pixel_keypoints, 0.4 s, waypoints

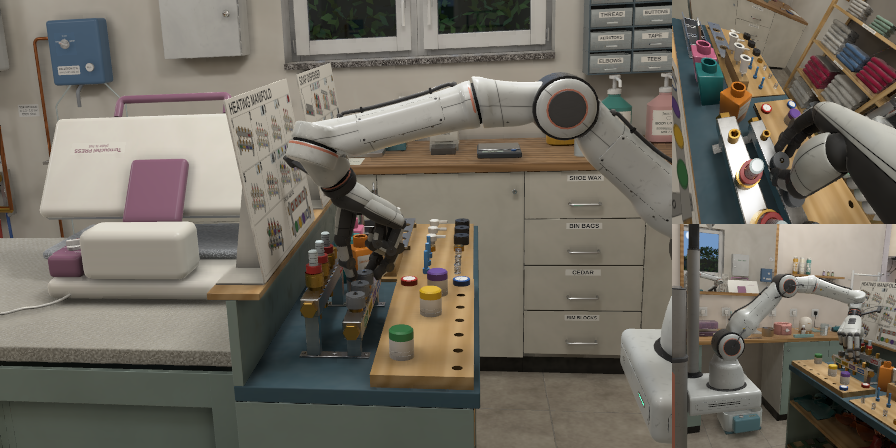R 52 87 1518, -6 94 33, 86 -12 50, 29, tips 21 42 176, 34 92 177, 9 93 177, -14 61 79, -31 59 72. Base. Camera 1435, -5 -97 -25

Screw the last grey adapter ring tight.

R531475505522570494530560504t500501500i500499500m500501500r500500500l501500500 B500500500
